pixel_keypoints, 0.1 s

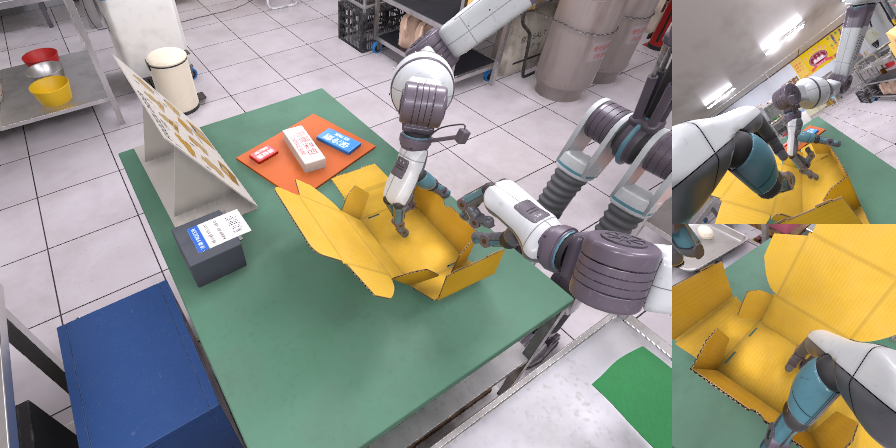R 188 -18 966, 43 57 70, -74 66 -8, 81, tips 21 -20 150, 22 108 155, 8 55 89. L 239 0 748, -29 24 92, 45 89 -9, 11, tips 22 -35 153, 23 -78 155, 9 -54 93. Base. Camera 731, -1 -69 -72

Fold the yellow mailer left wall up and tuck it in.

R565447519596475515570513520t501512504i500503500m500500500 L701492456656534461648514463t500499500i500499500m499500500 B500500500
